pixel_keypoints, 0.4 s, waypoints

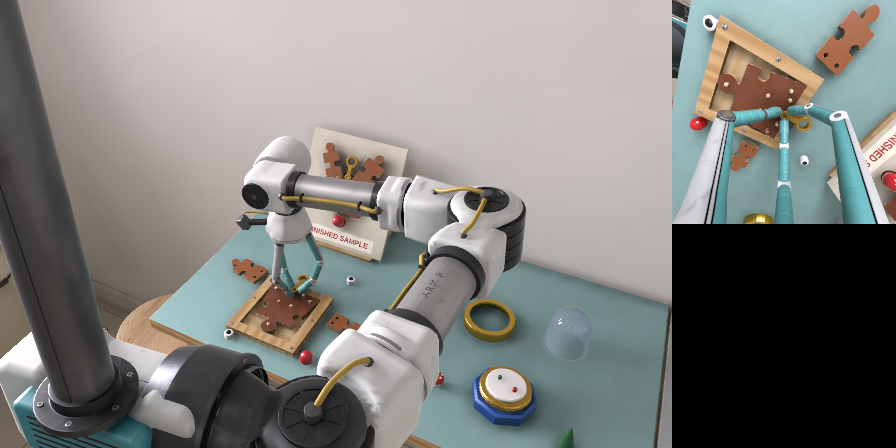R -83 129 1171, 2 79 61, 48 -54 69, 11, tips 0 -10 199, 11 6 199, -11 7 199. Camera 1671, -1 -79 -62

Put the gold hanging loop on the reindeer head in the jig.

R454526500452603498462586502t500497500i503501500m497502500
